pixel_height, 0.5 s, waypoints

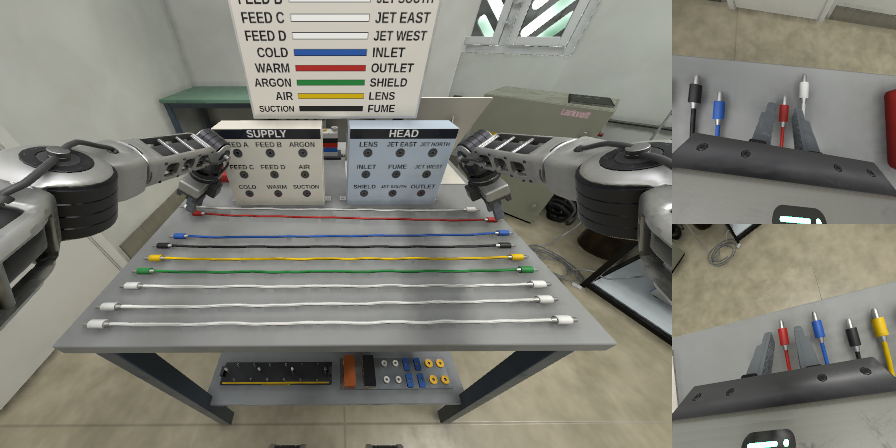R 429 363 484, 57 82 -2, -2 0 -100, 29. L -395 363 513, -57 82 9, 16 0 99, 25. Base. Head 0 40. Camera 404, 0 65 76, 100 0 0

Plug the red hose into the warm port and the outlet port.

R490217015500498499500 L197211015500502500500 B500500500
